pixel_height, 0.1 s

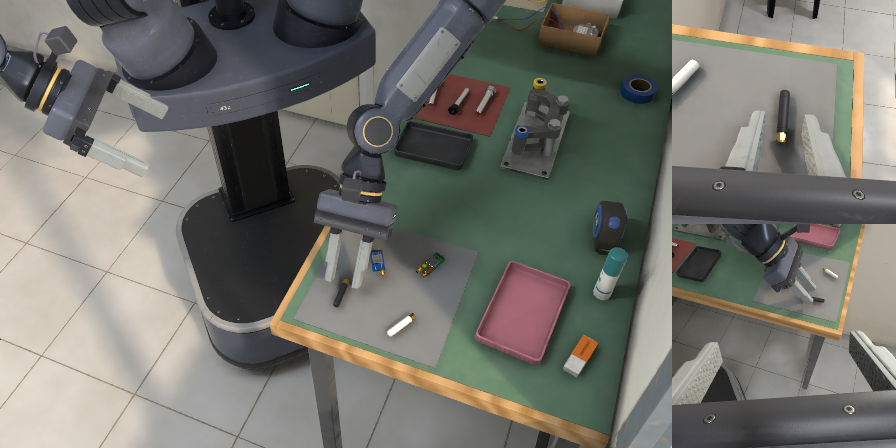R -283 616 689, 80 59 -6, -3 -5 -100, 110. L -29 837 609, -22 77 -60, -94 0 34, 32. Camera 863, -4 76 65, 100 5 0

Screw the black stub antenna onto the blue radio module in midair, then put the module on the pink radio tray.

R147136247500500500500 L343278021
